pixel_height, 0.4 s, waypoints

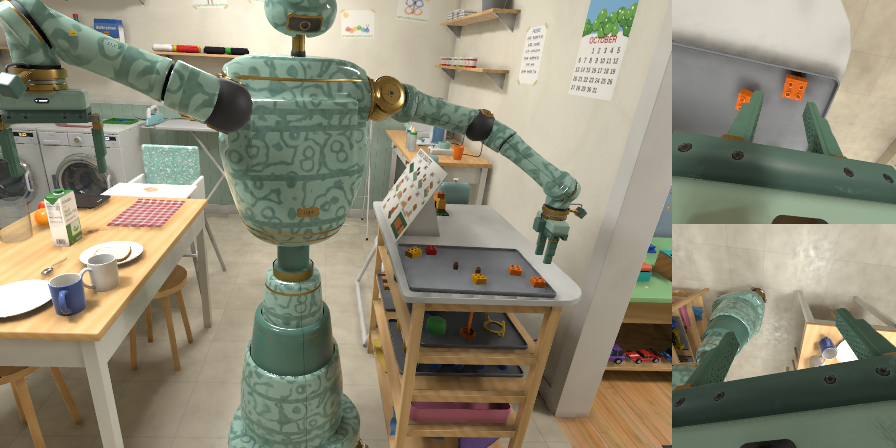R -442 188 665, 0 100 0, -94 0 -35, 110. L 634 514 1101, 0 100 2, -3 2 -100, 46. Base. Camera 610, 2 37 93, 100 -5 0

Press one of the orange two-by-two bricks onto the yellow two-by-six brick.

R060166422500500500500 L543254096500500500500 B503499497
